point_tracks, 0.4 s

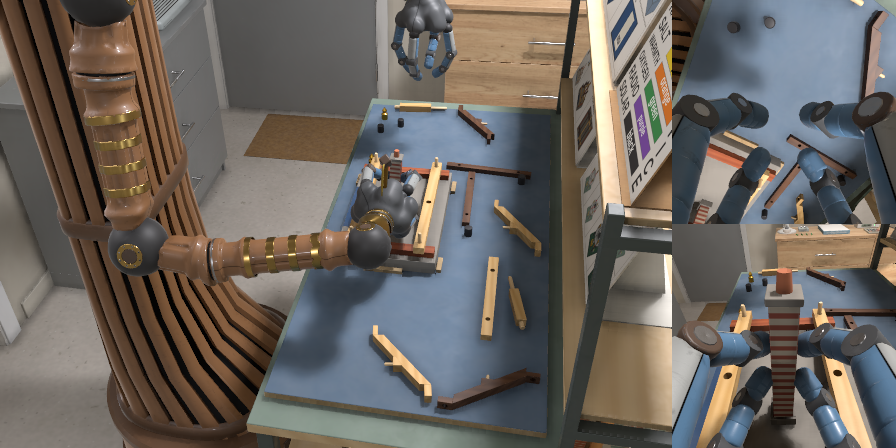R 122 -79 1593, 23 -42 88, 67 73 17, 32, tips 0 -26 178, 25 1 178, 0 25 178, -25 -2 178. L 210 -375 1835, 5 79 61, 46 -56 69, 45, tips 0 33 179, 32 0 179, 0 -32 178, -33 0 178. Base. Camera 1052, -5 -79 -61
0: (383.5, 208.3, 1.488)
1: (385.5, 176.1, 1.589)
2: (401.8, 194.4, 1.598)
3: (0.000, -0.026, 0.178)
4: (0.025, 0.001, 0.178)
5: (0.000, 0.025, 0.178)
6: (-0.025, -0.002, 0.178)
10: (423.1, 19.3, 1.762)
11: (427.4, 61.4, 1.857)
12: (417.0, 72.7, 1.813)
13: (0.000, 0.033, 0.179)
14: (0.032, 0.000, 0.179)
15: (0.000, -0.032, 0.178)
16: (-0.033, 0.000, 0.178)
base: (0.000, 0.000, 0.000)

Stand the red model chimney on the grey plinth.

0: (380.9, 213.1, 1.491)
1: (385.3, 181.7, 1.591)
2: (397.4, 194.2, 1.598)
3: (0.000, -0.024, 0.177)
4: (0.022, -0.002, 0.176)
5: (-0.002, 0.022, 0.177)
6: (-0.021, 0.002, 0.176)
10: (423.1, 19.3, 1.762)
11: (427.4, 61.5, 1.857)
12: (417.0, 72.7, 1.813)
14: (0.031, 0.000, 0.178)
